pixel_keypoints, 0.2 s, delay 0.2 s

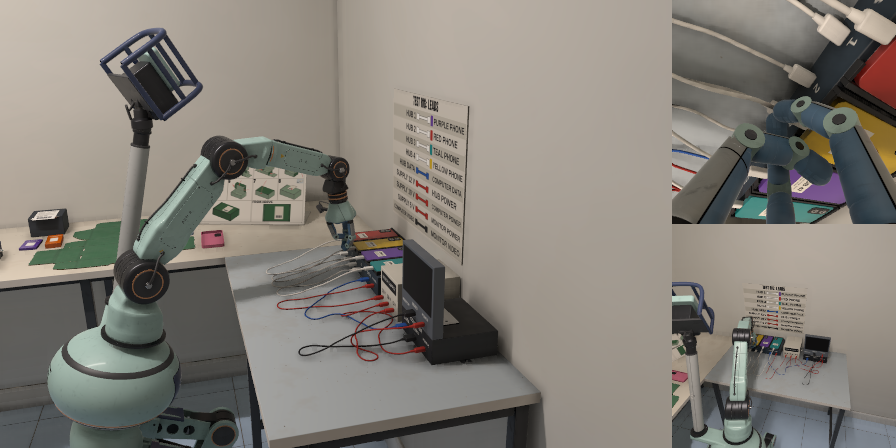R 30 70 1898, 15 93 33, 96 -22 20, 12, tips 0 28 100, 6 -4 142, -5 -4 142. Base. Camera 710, -2 -95 -30

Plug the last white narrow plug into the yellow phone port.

R506477501509532501515530500t500501502i489507497m506506499 B500500500
